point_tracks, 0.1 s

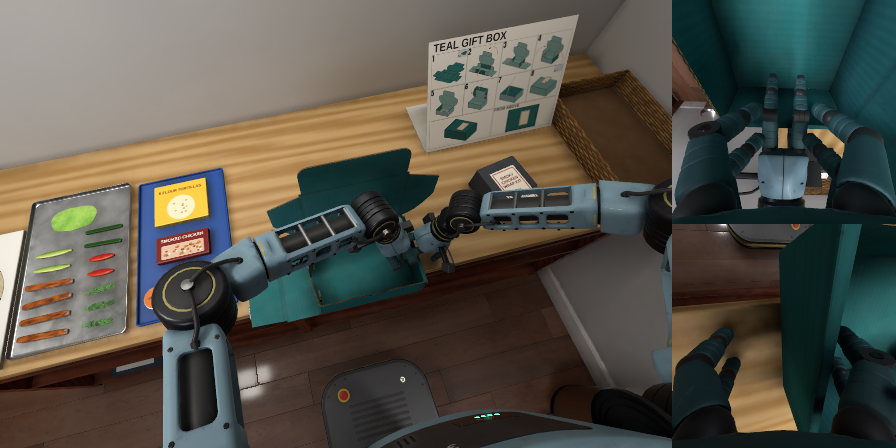R 199 76 828, -26 45 85, -94 8 -32, 100, tips 18 -59 132, 19 57 132, -19 57 132, -19 -58 132. L 151 53 750, 39 31 87, -25 -87 42, 48, tips 19 35 132, 19 -29 132, -19 -29 131, -19 29 131. Base. Camera 1681, -2 -42 -91
0: (437.2, 232.5, 0.726)
1: (432.2, 250.1, 0.848)
2: (392.0, 255.0, 0.809)
3: (0.018, -0.059, 0.132)
4: (0.019, 0.057, 0.132)
5: (-0.019, 0.057, 0.132)
6: (-0.019, -0.058, 0.132)
10: (386.9, 231.3, 0.646)
11: (395.0, 233.0, 0.764)
12: (404.7, 259.3, 0.736)
13: (0.019, 0.035, 0.132)
14: (0.019, -0.029, 0.132)
15: (-0.019, -0.029, 0.131)
16: (-0.019, 0.029, 0.131)
base: (0.000, 0.000, 0.000)

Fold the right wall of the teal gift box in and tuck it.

0: (436.9, 231.1, 0.711)
1: (434.9, 248.6, 0.834)
2: (390.0, 254.5, 0.795)
3: (0.018, -0.063, 0.130)
4: (0.019, 0.061, 0.131)
5: (-0.019, 0.062, 0.131)
6: (-0.019, -0.062, 0.131)
10: (369.2, 235.8, 0.627)
11: (377.5, 235.8, 0.749)
12: (393.8, 265.3, 0.712)
13: (0.019, 0.042, 0.131)
14: (0.019, -0.042, 0.131)
15: (-0.019, -0.042, 0.131)
16: (-0.019, 0.042, 0.131)
